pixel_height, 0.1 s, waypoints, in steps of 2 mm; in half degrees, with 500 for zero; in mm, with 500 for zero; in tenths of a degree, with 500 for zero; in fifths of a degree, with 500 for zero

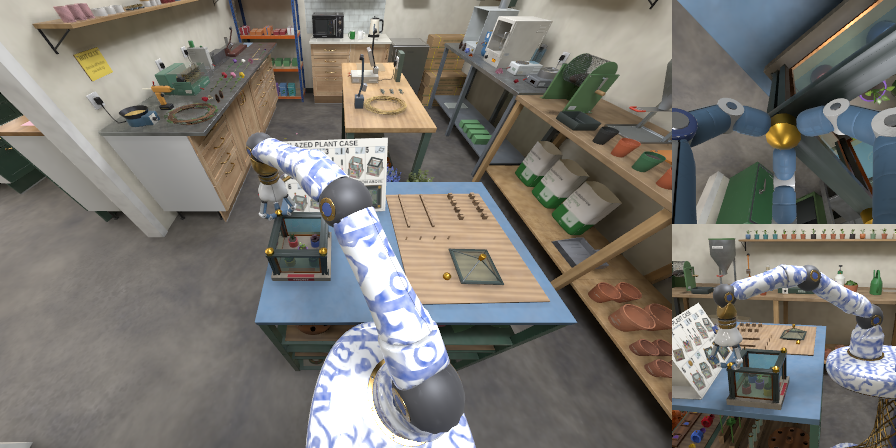R -197 560 540, 0 100 0, 36 0 -93, 23, tips 0 -19 133, 17 9 133, -17 10 133. Base. Head 0 49. Camera 1606, 0 75 66, 100 0 0

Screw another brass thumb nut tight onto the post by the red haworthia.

R278213523500526500484t500499500i499499500m500500499 E499500
